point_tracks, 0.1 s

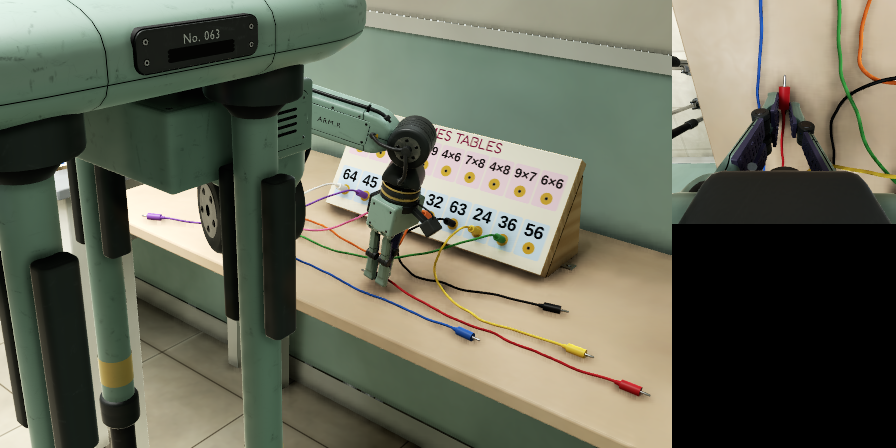R 78 80 1321, -17 85 50, 65 -29 70, 13. Base. Camera 636, 3 -92 -40
0: (394.7, 209.7, 1.261)
1: (374.6, 272.4, 1.309)
2: (386.2, 266.1, 1.332)
base: (0.000, 0.000, 0.000)

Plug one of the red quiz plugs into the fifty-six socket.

0: (401.2, 189.9, 1.249)
1: (386.0, 253.7, 1.301)
2: (394.5, 250.7, 1.313)
